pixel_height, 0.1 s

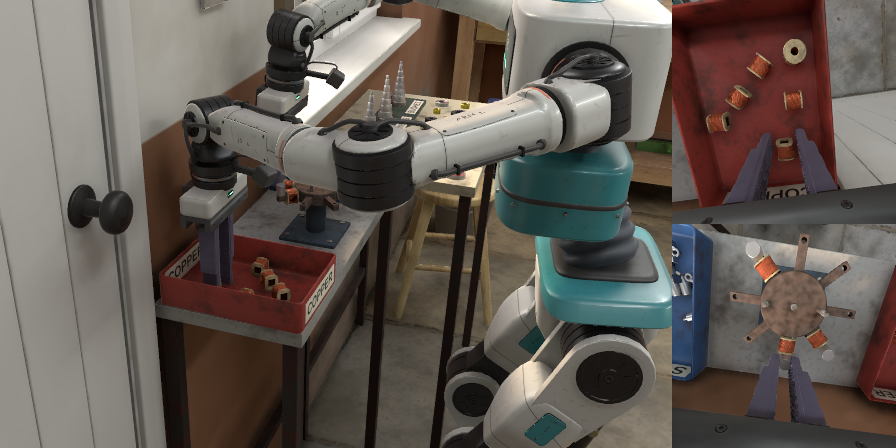R -87 521 1235, -9 100 3, -30 0 -96, 14. L -157 594 988, 0 100 0, -29 0 -96, 32. Base. Camera 619, 2 44 90, 100 -4 0

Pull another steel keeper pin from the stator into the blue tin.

R275173102500500500486 L217271042 B500500500
